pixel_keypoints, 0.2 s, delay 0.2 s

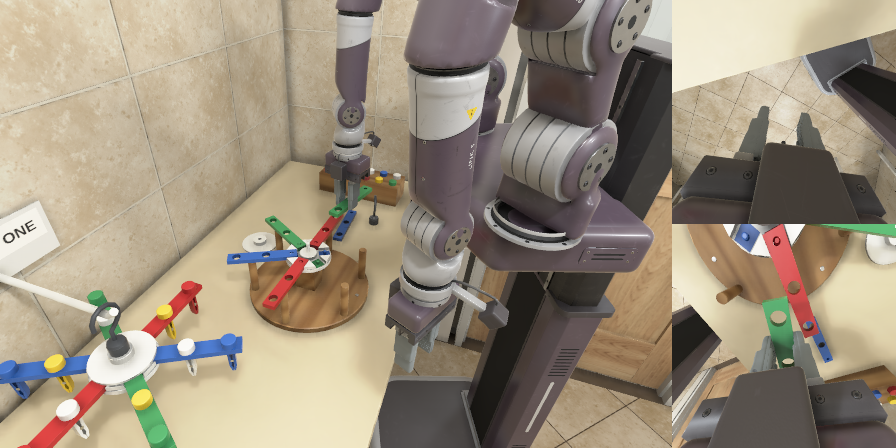R 26 -55 957, 0 82 57, -81 -33 48, 25. L 115 186 579, 0 82 57, 72 -39 57, 38. Base. Camera 1465, 1 -83 -56

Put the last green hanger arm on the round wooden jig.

R507432407510502427501504400 L587599500588671500565705500 B500500500
